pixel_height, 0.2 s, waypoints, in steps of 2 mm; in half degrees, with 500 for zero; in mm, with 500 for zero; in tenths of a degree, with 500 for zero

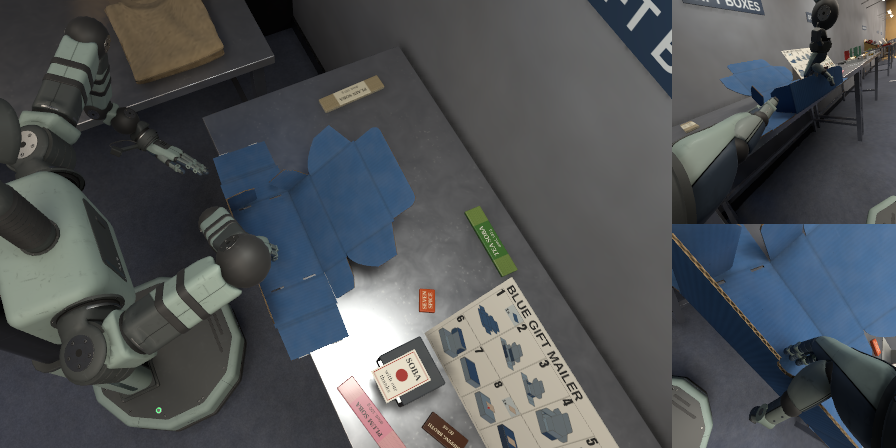R -165 1268 440, -26 96 -12, 88 29 37, 81, tips 13 -6 103, 18 89 104, 3 90 105, -10 91 102. L -379 1278 656, 21 75 -63, -95 30 4, 24, tips 47 -87 62, 23 -120 81, 4 -128 88, -14 -119 86. Base. Camera 2097, 4 92 39, 100 -4 0

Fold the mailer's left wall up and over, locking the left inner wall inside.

R251257410499500504500t500500500m501512498r500500500 L185183386544484467499t499500501i500500500m500498496r500498497 B500500500
